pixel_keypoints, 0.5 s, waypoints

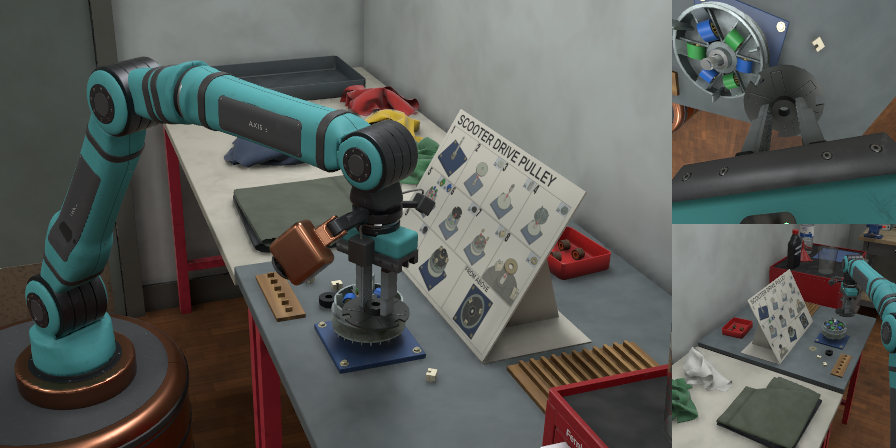R 58 112 1328, 1 91 42, 76 27 -60, 30. Base. Camera 786, -1 -91 -42

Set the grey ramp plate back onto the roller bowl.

R532448559526553550536560563 B500500500
